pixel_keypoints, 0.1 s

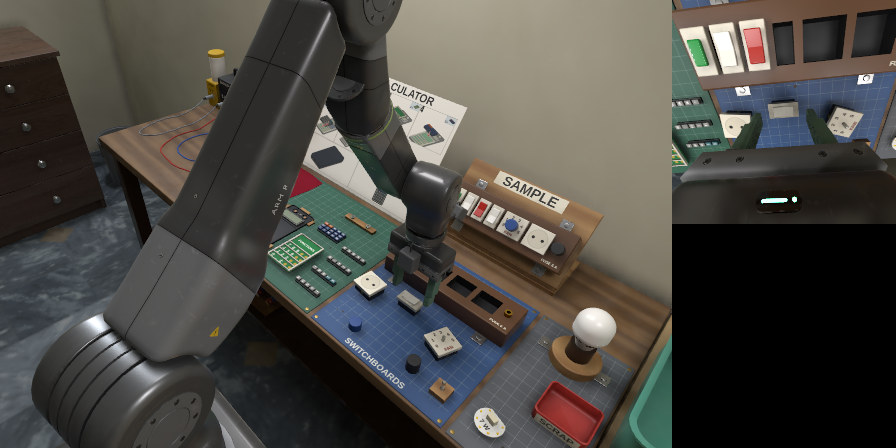R 145 122 854, -4 78 63, 70 47 -54, 63. Base. Camera 679, 4 -78 -63

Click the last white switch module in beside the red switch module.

R585524503558578503593614503 B500500500
